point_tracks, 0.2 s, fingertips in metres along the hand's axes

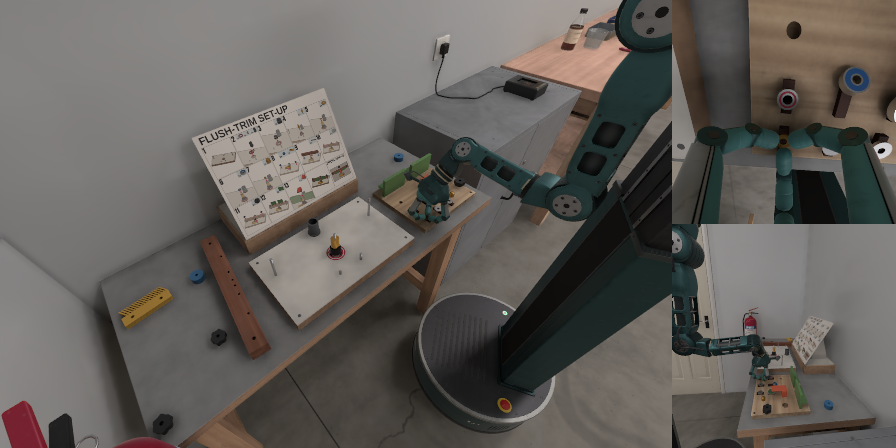R 288 -19 972, 4 69 72, 97 -21 14, 12, tips 0 -15 137, 13 7 137, -12 7 137. Base. Camera 709, -5 -69 -72
0: (432.9, 187.7, 0.885)
1: (421.1, 218.0, 0.970)
2: (430.6, 215.9, 0.974)
3 thumb: (0.000, -0.015, 0.137)
4 index: (0.013, 0.007, 0.137)
5 middle: (-0.012, 0.007, 0.137)
base: (0.000, 0.000, 0.000)

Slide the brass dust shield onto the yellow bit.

0: (432.7, 187.9, 0.885)
1: (422.7, 217.7, 0.971)
2: (428.6, 216.5, 0.974)
3 thumb: (0.000, -0.011, 0.135)
4 index: (0.008, 0.004, 0.134)
5 middle: (-0.009, 0.005, 0.134)
